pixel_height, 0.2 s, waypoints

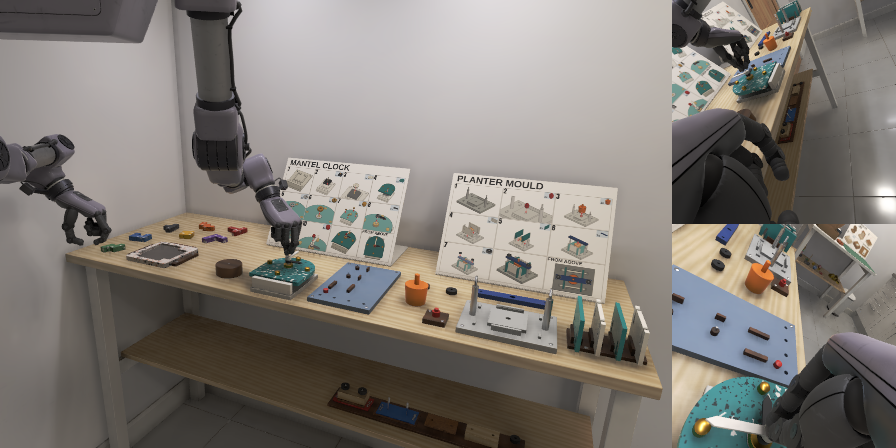R -115 419 1170, 0 100 0, 72 0 -69, 0, tips 14 44 124, 21 50 126, 5 52 124, -11 41 62, -27 38 57. L -595 396 1105, 6 99 -14, -99 4 -10, 14, tips 15 -26 109, 23 -67 110, 5 -43 74, -11 -40 66, -27 -38 59. Base. Camera 511, 1 28 96, 100 -2 0

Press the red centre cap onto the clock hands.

R287248092500500500517t501484501i501514501m500514501r500499504l500499503 L089244115500500500501t500500500i500500500m500500500r500500499l500500500 B500500500
